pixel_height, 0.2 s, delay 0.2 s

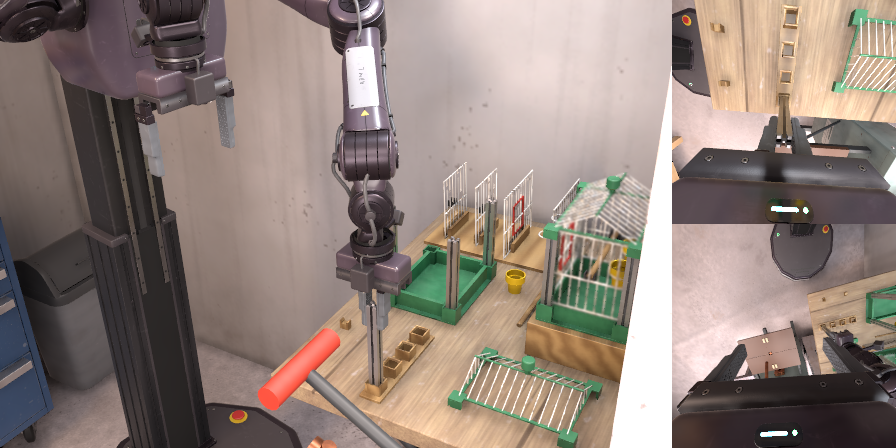R -209 384 956, 0 100 0, 67 0 74, 110. L 31 712 1021, 0 100 -1, 84 -1 -54, 18. Base. Camera 863, -2 47 88, 100 4 0

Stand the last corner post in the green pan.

L375301181500500500482 B500500500
